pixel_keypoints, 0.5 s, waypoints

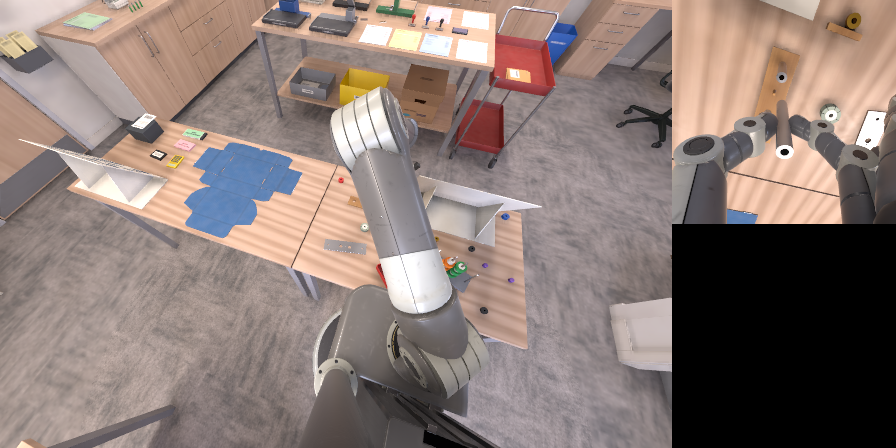R 197 -143 934, 0 47 88, -7 88 -47, 7, tips 0 -17 175, 30 106 172, 0 13 177, -30 105 171. Base. Camera 1722, 0 -48 -88

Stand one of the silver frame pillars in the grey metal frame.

R585448412574475419574479425t500507497i500502499m500489495r500493503 B500500500
